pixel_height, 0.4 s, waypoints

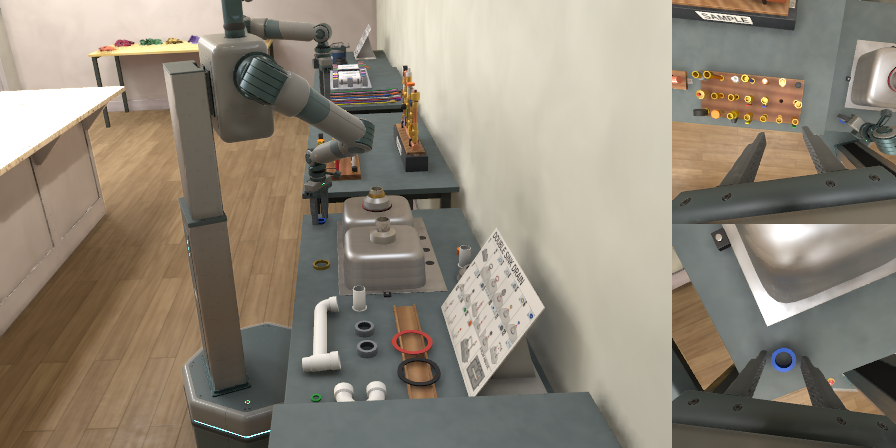R -104 965 2160, 0 100 -1, -51 0 -86, 63. L -69 558 2496, 0 100 0, 25 0 -97, 67. Base. Camera 984, -2 42 91, 100 4 0

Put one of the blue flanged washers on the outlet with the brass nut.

R319218018500500500460 L324096427 B500500500
